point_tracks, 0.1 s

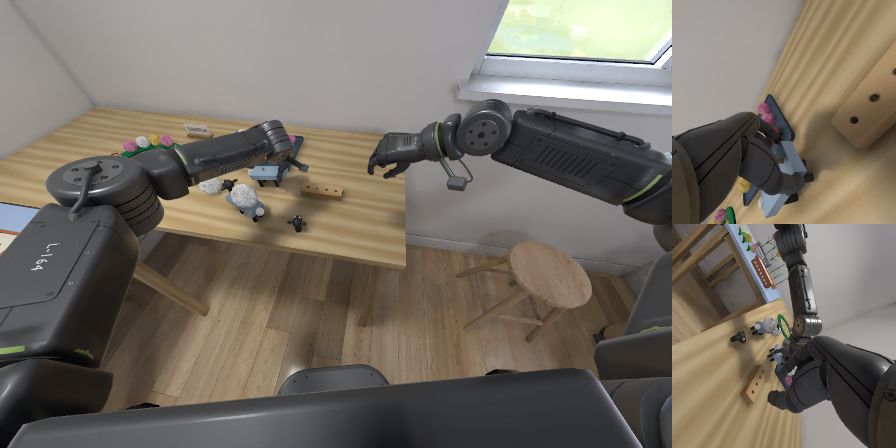R 95 -112 491, -19 25 95, -96 -22 -14, 12, tips 12 22 105, 13 56 106, 5 37 62, -9 34 55, -18 32 50. L -166 -161 694, -34 52 78, -18 78 -60, 27, tips 13 -11 105, 12 -65 105, 5 -37 53, -9 -36 47, -19 -35 43. Base. Camera 513, 0 -61 -79
0: (405.5, 138.5, 0.377)
1: (385.3, 173.8, 0.493)
2: (371.7, 170.1, 0.489)
3: (0.012, 0.022, 0.105)
4: (0.013, 0.056, 0.106)
5: (0.005, 0.037, 0.062)
6: (-0.009, 0.034, 0.055)
7: (-0.018, 0.032, 0.050)
10: (288.3, 139.3, 0.600)
11: (278.8, 175.9, 0.680)
12: (283.8, 166.1, 0.708)
13: (0.013, -0.011, 0.105)
14: (0.012, -0.065, 0.105)
15: (0.005, -0.037, 0.053)
16: (-0.009, -0.036, 0.047)
17: (-0.019, -0.035, 0.043)
base: (0.000, 0.000, 0.000)

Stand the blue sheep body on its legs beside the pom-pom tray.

7: (-0.018, 0.032, 0.049)
10: (291.6, 143.6, 0.608)
11: (283.0, 177.7, 0.692)
12: (286.2, 171.1, 0.711)
13: (0.013, -0.022, 0.104)
14: (0.013, -0.055, 0.104)
17: (-0.018, -0.036, 0.043)
